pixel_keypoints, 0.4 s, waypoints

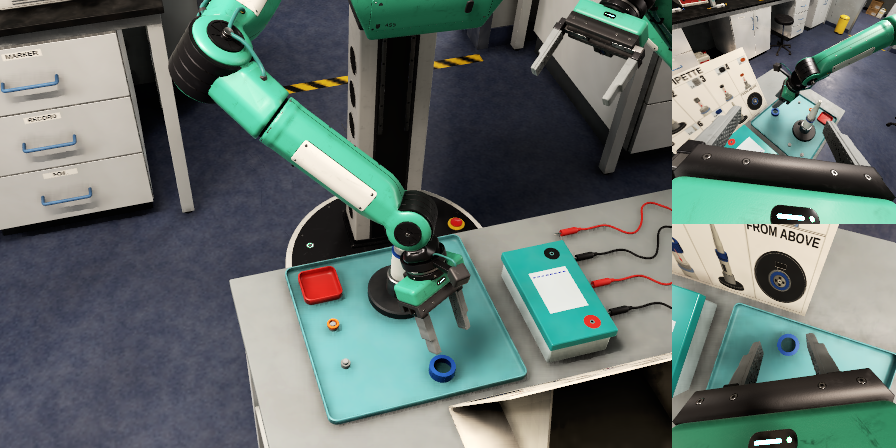R 177 172 1326, 31 85 42, -73 50 -47, 58. L 356 -215 1264, -56 82 -10, -75 -46 48, 110. Camera 1191, 0 -69 -73

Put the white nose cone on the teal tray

R586483473622568472585603475 L776191500
